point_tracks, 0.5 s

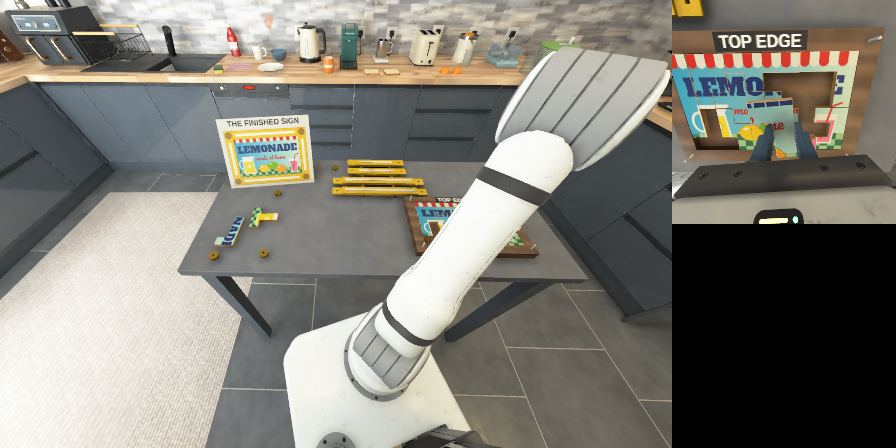R 462 -31 687, -1 64 77, 100 -3 4, 28. Base. Head -18 50. Camera 595, 0 -64 -77
0: (509.2, 182.1, 0.595)
1: (477.9, 213.0, 0.686)
2: (493.1, 212.5, 0.688)
base: (0.000, 0.000, 0.000)
head: (-0.311, 0.874)

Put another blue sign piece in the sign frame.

0: (519.2, 191.1, 0.611)
1: (491.9, 219.8, 0.703)
2: (498.3, 219.9, 0.703)
base: (0.000, 0.000, 0.001)
